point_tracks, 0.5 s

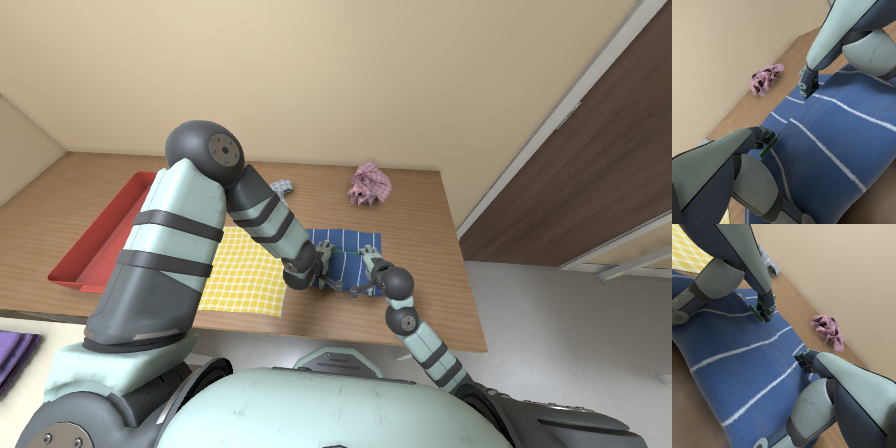R 87 147 671, -12 57 81, -8 -82 57, 81, tips 13 -30 90, 18 108 91, 3 109 92, -10 109 89. L -26 134 679, 12 58 80, -20 81 -56, 81, tips 13 30 91, 17 -108 92, 3 -109 92, -11 -109 89. Base. Head 5 55. Camera 639, 0 -57 -82
0: (374.7, 253.6, 0.574)
1: (366.6, 288.6, 0.643)
2: (361.5, 256.9, 0.700)
3: (0.013, -0.030, 0.090)
4: (0.018, 0.108, 0.091)
5: (0.003, 0.109, 0.092)
6: (-0.010, 0.109, 0.089)
10: (319.3, 247.4, 0.583)
11: (322.5, 282.9, 0.651)
12: (329.9, 252.5, 0.707)
13: (0.013, 0.030, 0.091)
14: (0.017, -0.108, 0.092)
15: (0.003, -0.109, 0.092)
16: (-0.011, -0.109, 0.089)
base: (0.000, 0.000, 0.000)
head: (0.088, 0.961)

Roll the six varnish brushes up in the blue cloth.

0: (374.9, 253.5, 0.568)
1: (366.9, 289.0, 0.637)
2: (361.4, 257.0, 0.694)
3: (0.013, -0.018, 0.100)
4: (0.017, 0.105, 0.094)
5: (0.003, 0.092, 0.104)
6: (-0.010, 0.092, 0.102)
10: (318.9, 248.0, 0.577)
11: (322.2, 283.8, 0.645)
12: (329.6, 253.1, 0.701)
13: (0.013, 0.017, 0.100)
14: (0.017, -0.090, 0.103)
15: (0.003, -0.093, 0.103)
16: (-0.010, -0.094, 0.100)
